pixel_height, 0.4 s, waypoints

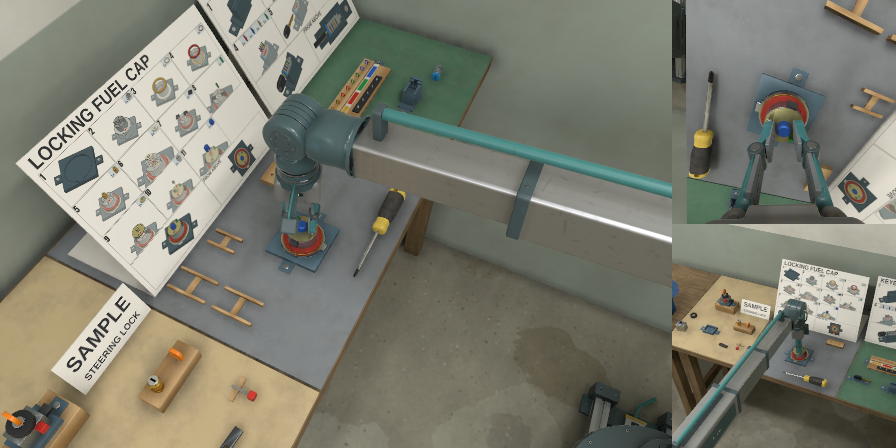R -54 768 551, 0 100 1, -100 0 7, 23. Base. Camera 828, 1 81 58, 100 -1 0

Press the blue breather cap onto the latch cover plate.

R302209096499499500500 B500501500
